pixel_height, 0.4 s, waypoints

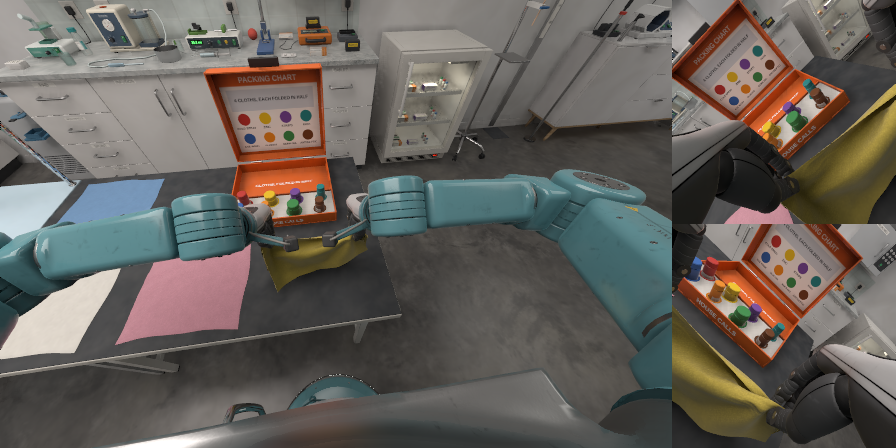R 44 401 286, 0 100 -1, -14 0 99, 0, tips 16 41 123, 21 55 125, 4 55 125. L -144 400 259, 0 100 -1, 14 -1 -99, 0, tips 18 -48 122, 21 -59 127, 4 -49 123. Base. Head -8 52. Camera 525, 0 79 62, 100 0 0

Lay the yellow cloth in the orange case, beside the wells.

R353234088501500500500t502525488i498480490m501490495 L271244089501500500500t501478488i498526489m501505497
